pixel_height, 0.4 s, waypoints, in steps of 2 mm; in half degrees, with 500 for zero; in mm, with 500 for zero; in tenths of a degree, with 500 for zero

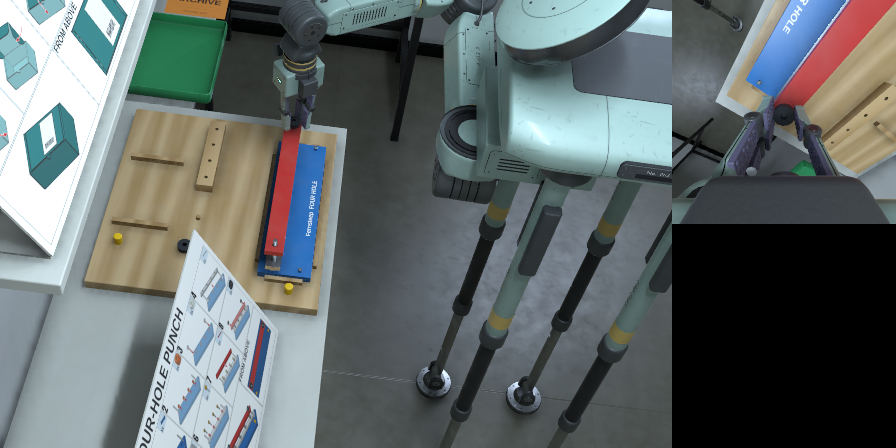R 51 1364 1382, 0 100 0, -85 0 -52, 25. Base. Camera 2311, 8 77 63, 100 -10 0

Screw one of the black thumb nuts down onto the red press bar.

R293118473500605500494 B500500500
